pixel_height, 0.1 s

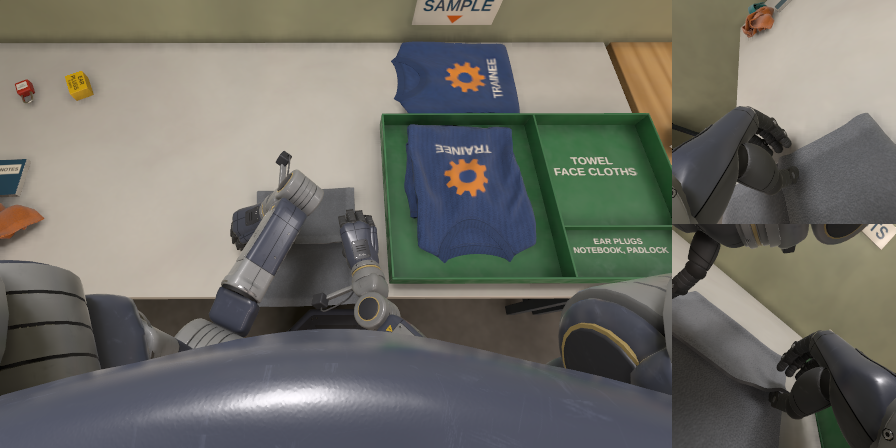R 25 735 268, -9 84 54, -15 -55 82, 27, tips 15 26 125, 21 68 125, 4 68 125, -13 68 121, -28 70 109. L -188 739 269, -4 100 -1, 99 4 10, 27, tips 15 -26 125, 21 -67 125, 4 -68 125, -13 -68 122, -28 -70 109. Base. Head 0 69. Camera 769, 0 93 36, 100 0 0

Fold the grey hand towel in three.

R346234042500500501505t500497500i500503500m500502500r500503500l500503500 L253229042501504500503t500501500i500498500m500499500r500498500l500499500 B500500500 E500499
